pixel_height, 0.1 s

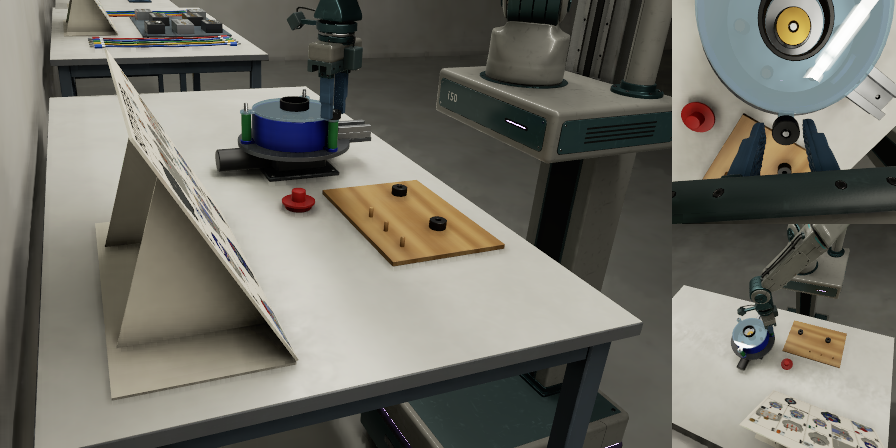R 9 297 1126, 0 100 1, 49 -1 87, 36. Base. Camera 431, 2 42 91, 100 -4 0

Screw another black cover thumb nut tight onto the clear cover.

R333105140500499500500 B500500500
